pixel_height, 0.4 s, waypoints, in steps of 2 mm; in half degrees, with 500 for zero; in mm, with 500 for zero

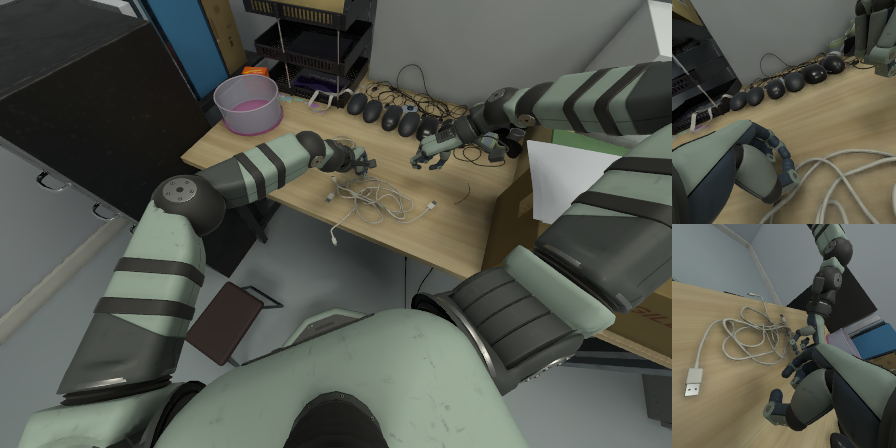R 235 460 416, -4 100 0, -100 -4 3, 11, tips 14 23 90, 15 55 92, 5 37 62, -8 33 55. L 88 511 452, 45 89 -4, -16 3 -99, 0, tips 14 -32 90, 16 -44 91, 6 -37 55, -8 -35 49. Camera 1282, 0 88 48, 100 0 0

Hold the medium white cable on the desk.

R408170403505443501498t500502501i500500500m500500499r500501500 L363170387501491500519t500513501i498484501m500501507r500501506
